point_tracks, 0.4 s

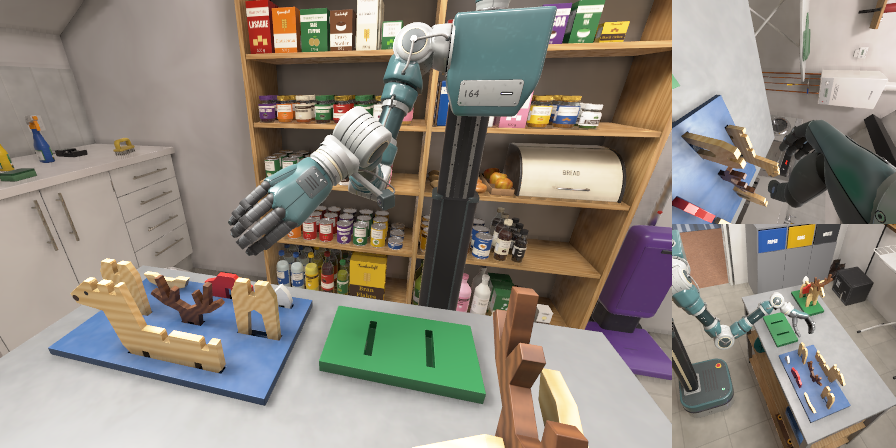R -117 20 464, -74 53 42, -22 40 -89, 45, tips 15 17 124, 21 77 125, 4 77 125, -12 78 122, -27 80 109. Base. Camera 425, 0 -91 -41
0: (314.6, 191.2, 0.414)
1: (268.0, 227.0, 0.494)
2: (249.0, 245.5, 0.435)
3: (0.015, 0.017, 0.124)
4: (0.021, 0.077, 0.125)
5: (0.004, 0.077, 0.125)
6: (-0.012, 0.078, 0.122)
7: (-0.027, 0.080, 0.109)
base: (0.000, 0.000, 0.000)

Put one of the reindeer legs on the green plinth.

0: (314.8, 210.5, 0.426)
1: (268.0, 242.9, 0.502)
2: (252.3, 260.4, 0.452)
3: (0.015, 0.022, 0.124)
4: (0.021, 0.073, 0.125)
5: (0.004, 0.073, 0.125)
6: (-0.012, 0.073, 0.122)
7: (-0.027, 0.076, 0.109)
